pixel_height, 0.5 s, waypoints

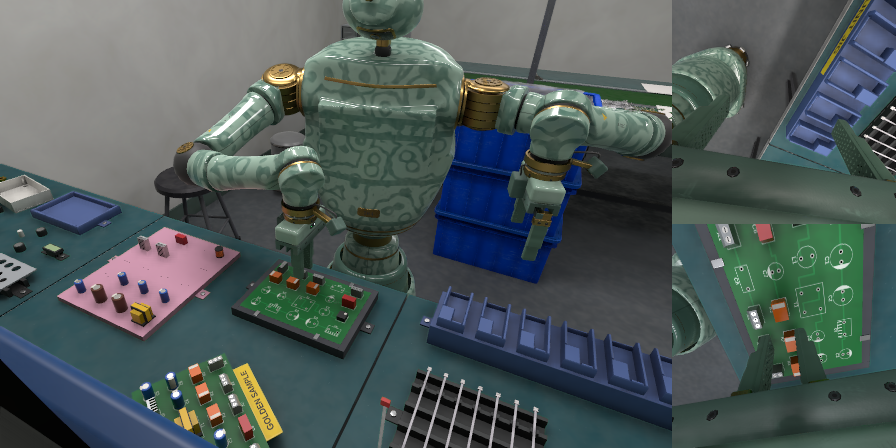R -58 510 633, 0 100 0, -43 0 -90, 24. L 346 404 605, 0 100 1, -21 1 -98, 110. Base. Camera 574, 1 54 84, 100 -2 0

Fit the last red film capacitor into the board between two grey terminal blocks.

R223237065501500500499 L522232171500500500500 B500500500
